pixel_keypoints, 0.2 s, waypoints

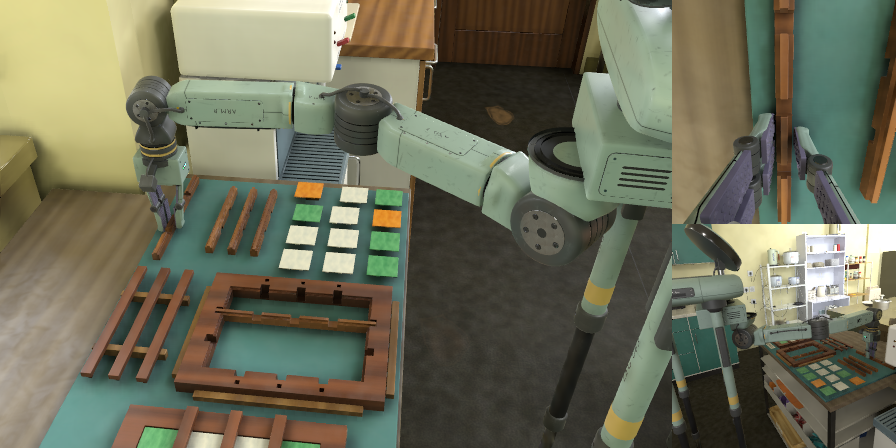R -315 -12 1285, 0 80 60, 99 7 -9, 17. Base. Camera 1557, 0 -80 -60

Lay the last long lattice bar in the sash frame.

R326410500330488499341490501 B500500500
